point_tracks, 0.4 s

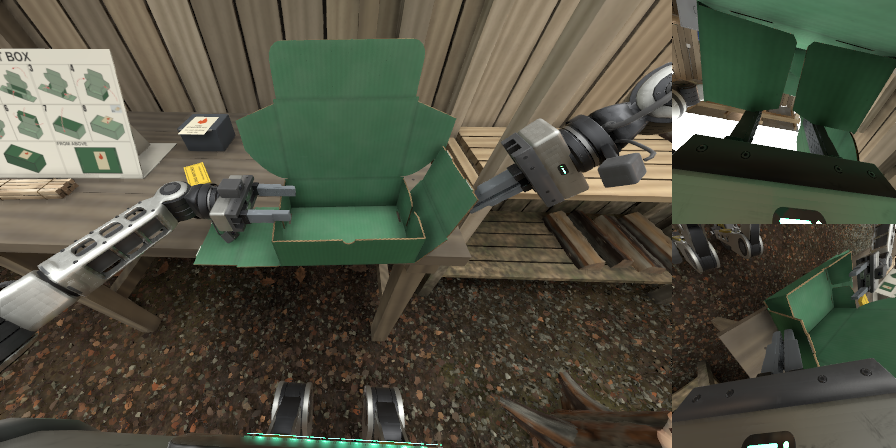R 223 -35 365, -65 48 59, -75 -55 -37, 4. L -95 -41 430, 100 2 -2, 2 -75 66, 57. Base. Head 3 48. Camera 1207, 0 -66 -75
0: (564.5, 152.7, 0.293)
1: (475.6, 205.8, 0.369)
2: (468.0, 197.3, 0.360)
10: (223.8, 200.9, 0.432)
11: (288.9, 188.6, 0.456)
12: (282.1, 216.5, 0.405)
base: (0.000, 0.000, 0.000)
head: (0.044, 0.845)

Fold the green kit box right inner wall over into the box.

0: (520.4, 141.8, 0.290)
1: (449.1, 204.0, 0.374)
2: (431.8, 192.0, 0.356)
10: (224.3, 202.0, 0.435)
11: (289.1, 189.9, 0.459)
12: (282.3, 217.7, 0.408)
